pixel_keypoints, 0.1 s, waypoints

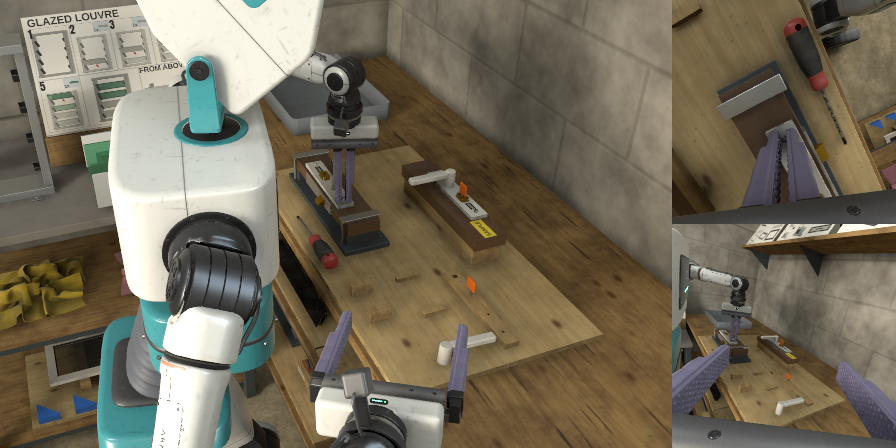R 80 128 927, 23 -48 84, 97 9 -22, 128. L 15 -60 1586, -1 83 56, -100 3 -5, 8. Base. Camera 933, 0 -83 -56

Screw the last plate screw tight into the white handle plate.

R548758501506646501628669501 L507377501503453504511457497 B500500500
